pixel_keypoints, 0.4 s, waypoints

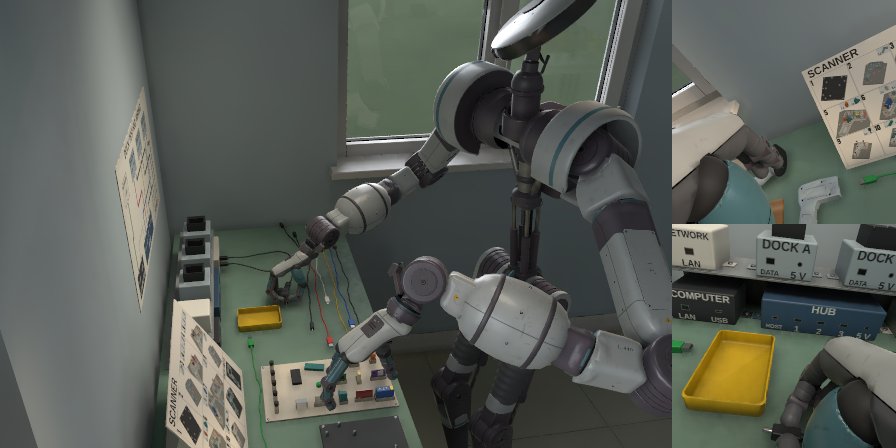R -158 250 1982, 0 100 8, -100 0 5, 0, tips 24 44 132, 28 71 135, 9 53 89. L 48 310 1213, -1 87 49, 89 -22 40, 119, tips 21 13 152, 30 -130 154, 6 -130 154. Base. Camera 1911, 1 -87 -49

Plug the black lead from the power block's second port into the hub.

R449551495454608495444608495t501506498i500493497m500500493 L525664500t500500500
